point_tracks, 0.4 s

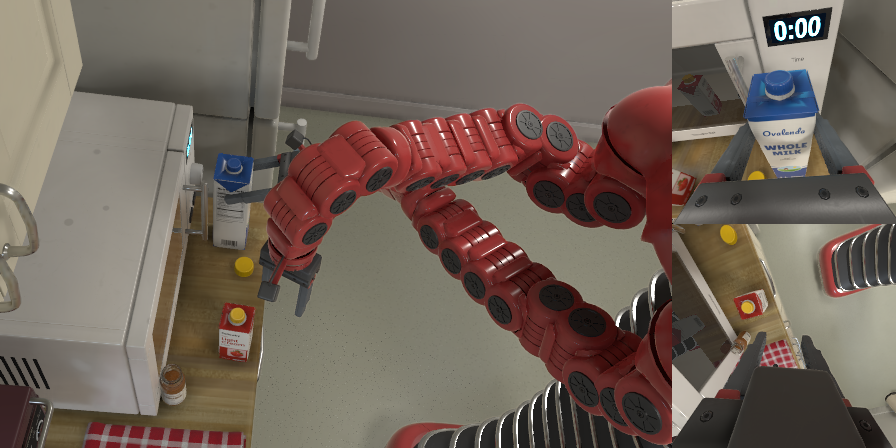R -81 120 1145, -14 58 81, 89 44 -16, 47. L -193 -76 1387, -95 14 28, 6 -80 59, 63. Camera 1280, 14 -57 -81
0: (289.6, 258.2, 1.048)
1: (264.5, 289.7, 1.150)
2: (301.8, 309.0, 1.139)
10: (292.6, 173.0, 1.354)
11: (236.5, 166.3, 1.412)
12: (230.4, 200.1, 1.362)

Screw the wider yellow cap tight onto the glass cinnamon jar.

0: (290.2, 258.3, 1.047)
1: (265.0, 289.8, 1.150)
2: (302.4, 309.1, 1.139)
10: (292.6, 174.2, 1.355)
11: (236.3, 168.6, 1.411)
12: (230.7, 200.1, 1.365)
